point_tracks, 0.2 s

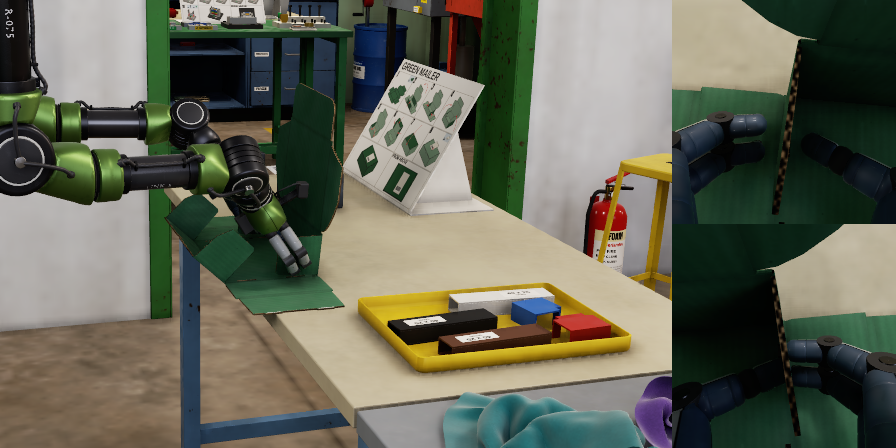R -63 72 1863, 47 79 39, 33 26 -91, 0, tips 0 -4 124, 12 9 130, -12 10 132. L -144 11 2082, 47 79 40, 33 27 -90, 25, tips 0 21 128, 12 -21 131, -12 -21 131. Base. Camera 1384, 3 -96 -26
0: (261.1, 208.6, 1.816)
1: (295.1, 264.4, 1.872)
2: (298.6, 267.9, 1.854)
3: (0.000, -0.004, 0.124)
4: (0.012, 0.009, 0.130)
5: (-0.012, 0.010, 0.132)
10: (224.8, 177.3, 2.034)
11: (261.0, 232.4, 2.062)
12: (254.5, 225.8, 2.103)
13: (0.000, 0.021, 0.128)
14: (0.012, -0.021, 0.131)
15: (-0.012, -0.021, 0.131)
base: (0.000, 0.000, 0.000)

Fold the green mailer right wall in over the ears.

0: (261.5, 211.6, 1.817)
1: (294.7, 267.4, 1.874)
2: (298.3, 271.0, 1.856)
3: (0.000, 0.007, 0.117)
4: (0.012, -0.005, 0.123)
5: (-0.012, -0.006, 0.122)
10: (225.0, 177.4, 2.034)
11: (261.3, 232.6, 2.062)
12: (254.5, 225.8, 2.104)
13: (0.000, 0.022, 0.129)
14: (0.012, -0.022, 0.131)
15: (-0.012, -0.022, 0.131)
